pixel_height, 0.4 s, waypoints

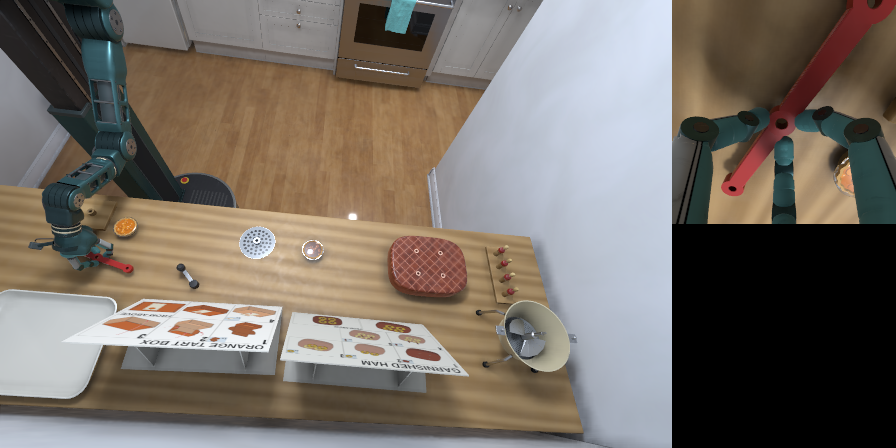R -640 951 345, 0 100 0, 26 1 96, 23, tips 0 -23 152, 17 10 151, -14 8 151. Base. Camera 980, 10 88 46, 99 -11 0

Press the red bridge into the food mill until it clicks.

R091252079467495501485t500513494i491492495m509492495 B500500500
